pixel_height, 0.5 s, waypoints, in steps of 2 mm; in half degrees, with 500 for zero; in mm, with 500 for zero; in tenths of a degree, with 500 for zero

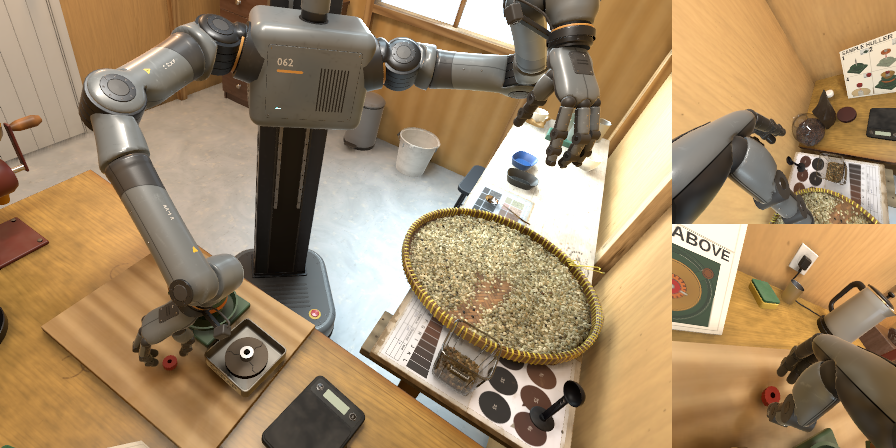R -212 758 406, 0 100 0, -95 1 -32, 37, tips 17 20 123, 26 74 125, 6 74 125, -13 40 66. L 382 276 577, 0 100 0, -19 0 98, 96, tips 17 13 122, 29 -106 123, 6 -107 125, -18 -107 121. Base. Camera 1557, 11 66 74, 99 -16 0

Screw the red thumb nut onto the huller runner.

R170361383499500499501t500500501i500500500m500500500r500500500 L538137641 B500500500
